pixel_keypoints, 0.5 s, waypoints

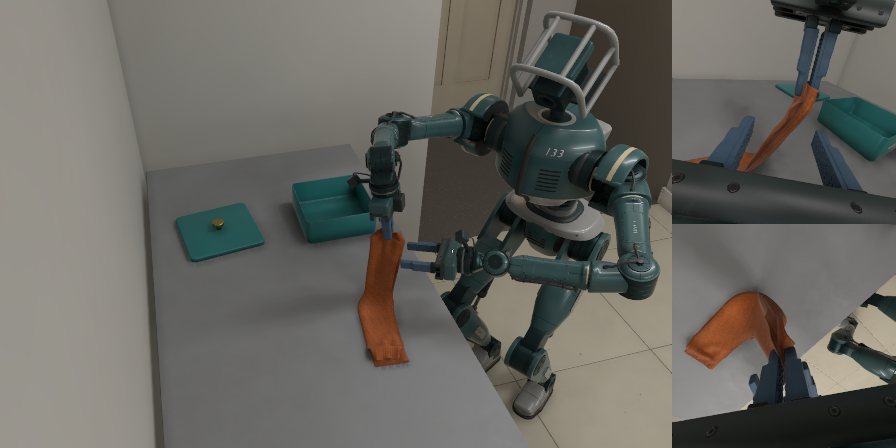R 129 23 1547, 12 82 56, 34 -57 75, 5. L 179 76 1540, -95 -8 31, 30 -54 79, 65. Base. Camera 1131, 0 -80 -60

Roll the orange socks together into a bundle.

R547451500550516502552509498 L602545515559516511550547513 B500500500
